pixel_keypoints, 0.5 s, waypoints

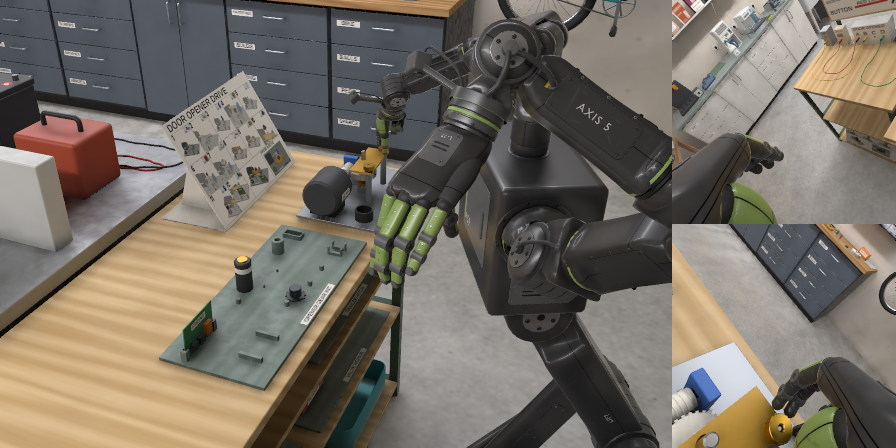R 127 -210 1947, -1 86 50, 0 -50 86, 31, tips 12 23 124, 24 69 125, 7 70 125, -10 42 57, -22 41 52. L 90 25 800, 1 86 50, 74 -35 58, 96, tips 15 12 123, 21 -106 124, 4 -106 125, -13 -107 122, -28 -104 102. Base. Camera 939, -1 -86 -51

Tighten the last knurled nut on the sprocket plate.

R549318499554386502538377497t503500500i500501500m500500500r501497507l501498507 L585384500613505500543563500 B500500500
